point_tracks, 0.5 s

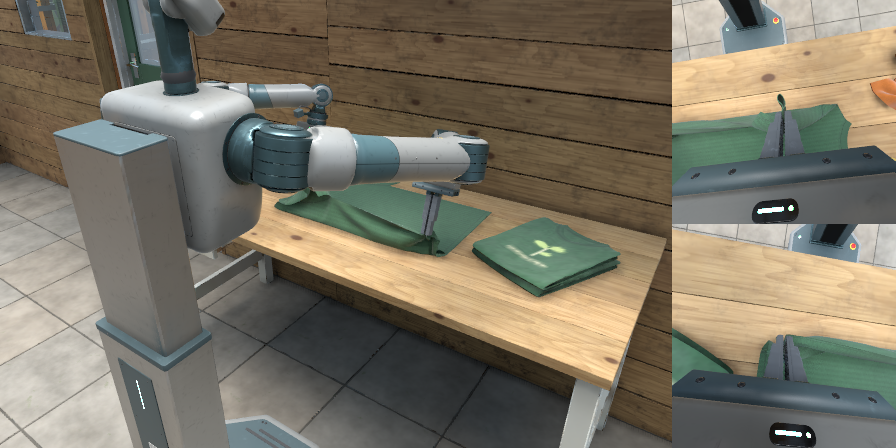R 267 19 1559, -16 96 23, -80 -26 53, 4. L -90 -164 1760, -16 96 23, -80 -26 54, 5. Base. Camera 1648, -3 -88 -47
0: (434.1, 189.6, 1.531)
1: (429.6, 230.5, 1.553)
2: (422.2, 228.3, 1.566)
10: (313.2, 137.3, 1.733)
11: (305.0, 172.6, 1.767)
12: (310.7, 174.2, 1.754)
base: (0.000, 0.000, 0.000)

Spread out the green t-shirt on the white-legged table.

0: (434.1, 189.7, 1.531)
1: (430.0, 230.8, 1.552)
2: (421.9, 228.3, 1.567)
10: (313.3, 137.4, 1.734)
11: (304.9, 172.6, 1.768)
12: (311.1, 174.3, 1.754)
